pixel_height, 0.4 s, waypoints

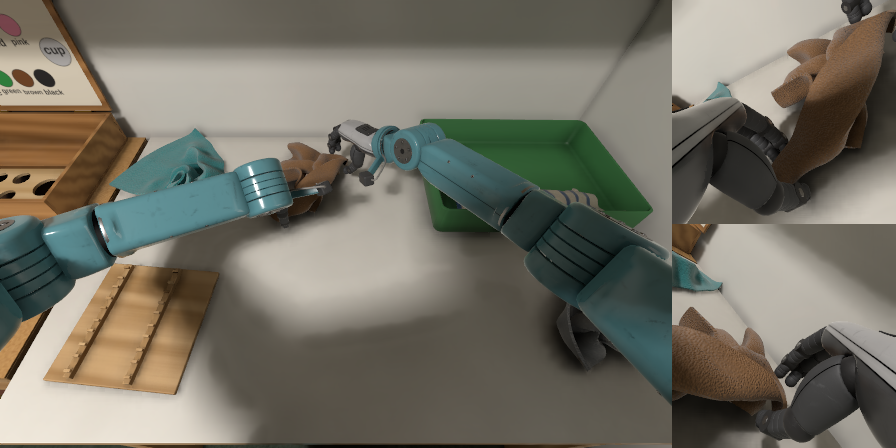R 12 468 554, -29 91 29, -50 -41 77, 39, tips 15 20 124, 21 74 125, 4 75 125. L -113 504 425, 10 99 7, 45 2 -89, 33, tips 15 -24 124, 21 -71 125, 4 -73 125. Base. Head 0 52. Camera 519, 0 78 62, 100 0 0

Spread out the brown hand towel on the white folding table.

R340158051500500500490t500504500i500495501m500496501 L279213015500500500494t500496500i500502500m500503500 B500500500
